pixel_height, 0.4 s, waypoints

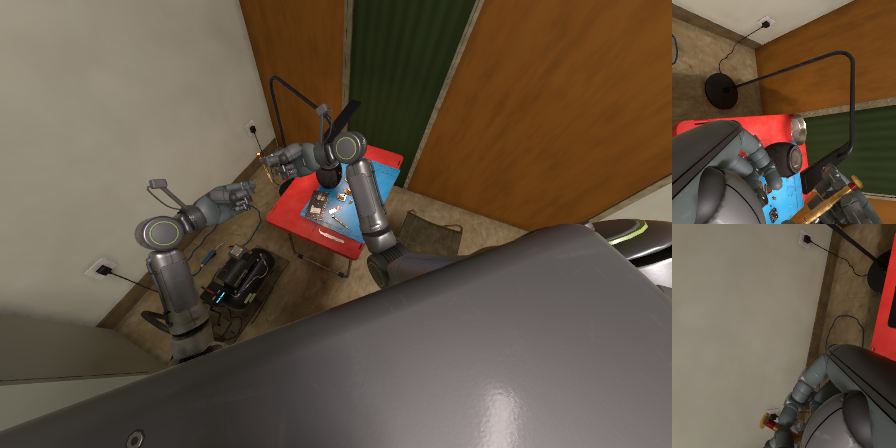R -203 428 451, -92 0 -39, -30 64 70, 0, tips 21 45 128, 23 64 130, 8 54 75, -12 52 67, -26 49 61. L -216 469 412, 92 -2 40, 30 -60 -74, 19, tips 20 -30 128, 20 -82 130, 7 -52 89, -12 -48 79, -26 -47 71. Camera 804, 0 85 52, 100 0 0

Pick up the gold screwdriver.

R259162377500500500501t501505498i500493495m500499501r500500500l500500500 L257184336500500500495t500499500i501506500m500501500r500500500l500500500
